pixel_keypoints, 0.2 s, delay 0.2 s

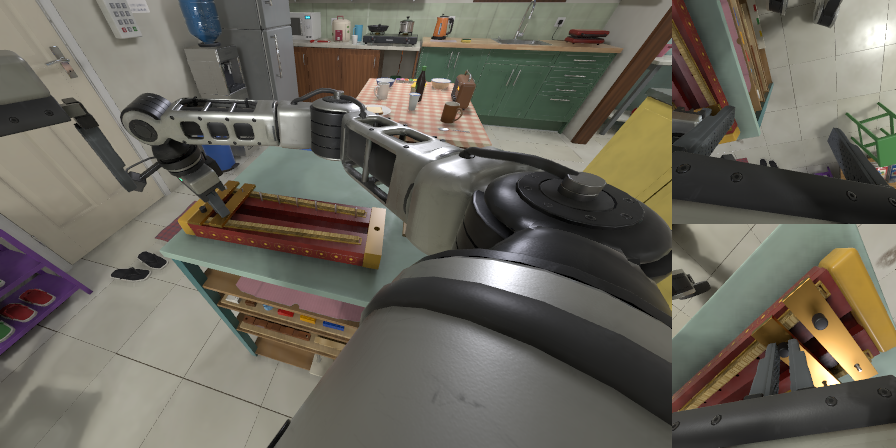R -263 -34 517, 11 62 78, -75 -46 47, 12. L -287 -19 233, 0 71 70, -63 54 -55, 110. Base. Head -51 44. Camera 423, 0 -71 -70

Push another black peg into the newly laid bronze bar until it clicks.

R353413504390483499380471508 L103260502 B500500500
